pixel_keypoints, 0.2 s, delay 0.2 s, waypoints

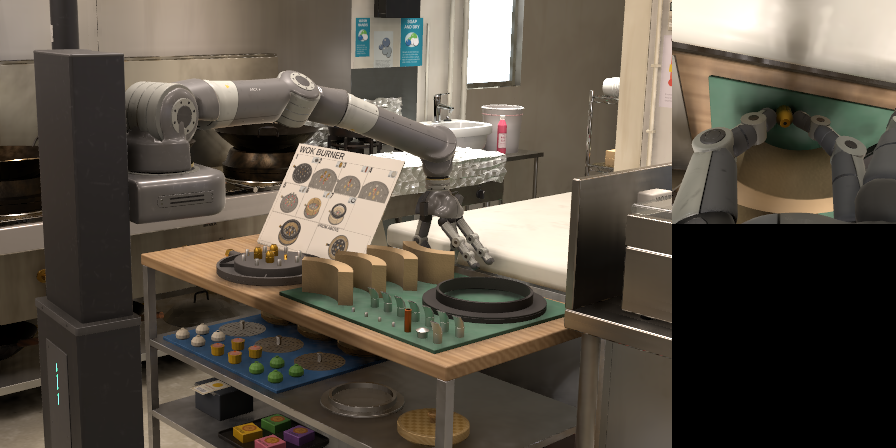R 250 89 2428, 3 98 18, 74 10 -66, 18, tips 0 -21 176, 30 125 157, 0 20 178, -30 125 157. Camera 632, 1 -98 -21

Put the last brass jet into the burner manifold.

R600476499598548497604550502t500515494i500490509m500477490r500490508
